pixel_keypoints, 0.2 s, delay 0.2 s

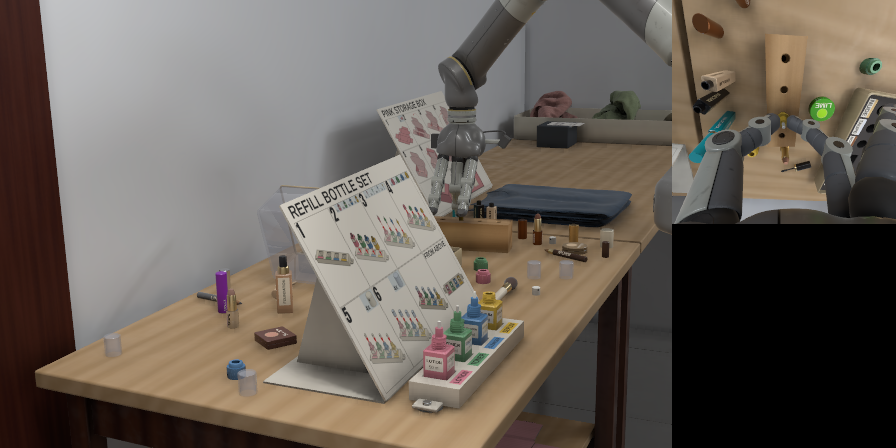R 266 -40 2037, 2 98 18, -35 18 -92, 6, tips 0 -17 176, 30 122 159, 0 13 178, -30 123 159. Base. Camera 543, -3 -97 -24

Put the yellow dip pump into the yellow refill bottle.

R624347491625431490622433492t500512495i500486511m500483493r500487510 B500500500
